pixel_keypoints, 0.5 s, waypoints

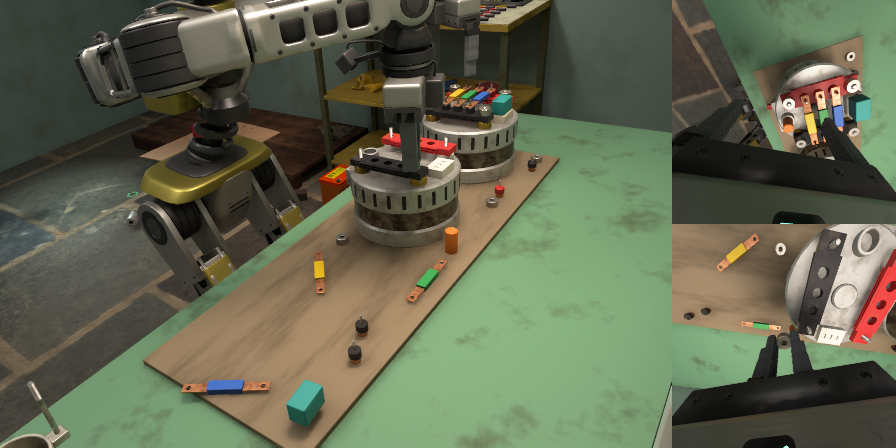R 104 -91 766, 11 85 51, 24 -52 82, 18. L 220 -308 1058, 10 85 51, 39 44 -81, 110. Base. Camera 1338, -10 -85 -52

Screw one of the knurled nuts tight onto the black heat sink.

R576256539580388540577375534 L614159500
